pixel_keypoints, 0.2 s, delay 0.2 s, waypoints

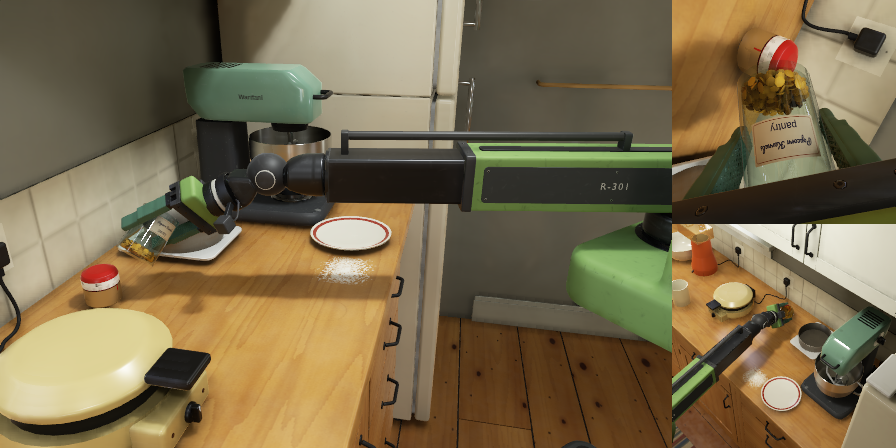R -345 15 964, -90 39 20, -38 -45 -81, 69. Camera 1417, -1 -92 -39

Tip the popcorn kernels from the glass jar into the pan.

R358438595316490575293448602
